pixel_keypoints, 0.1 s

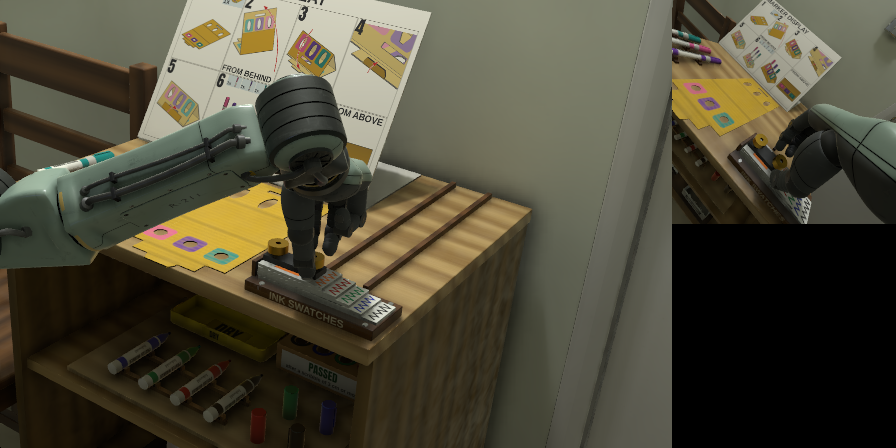R -25 32 1038, -4 83 56, 28 -53 80, 32, tips 19 31 148, 31 81 149, 8 82 150, -13 49 79. Camera 537, 9 -90 -43

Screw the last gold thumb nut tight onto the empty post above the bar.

R483406501474562499481520503t500500500i500500500m500500500
